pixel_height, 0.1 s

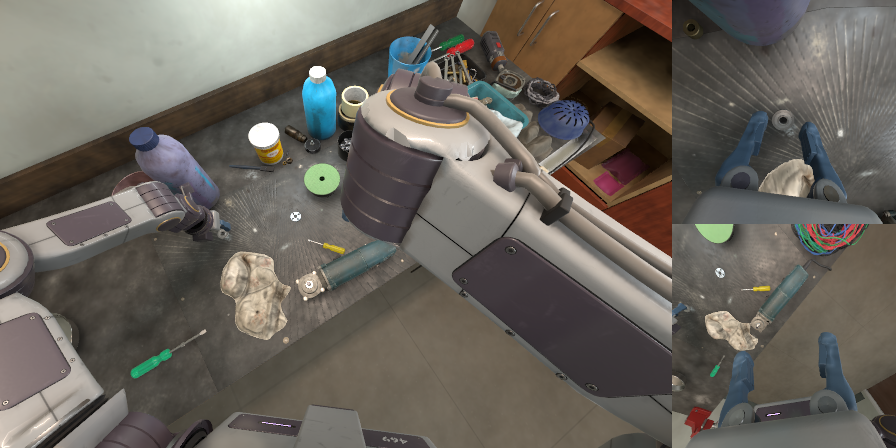R 61 334 144, 0 100 0, 99 0 -11, 72. L -320 647 240, -3 98 19, 99 0 16, 36. Base. Camera 690, 0 93 36, 100 0 0

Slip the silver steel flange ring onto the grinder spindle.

R378213356 L216227039 B500500500
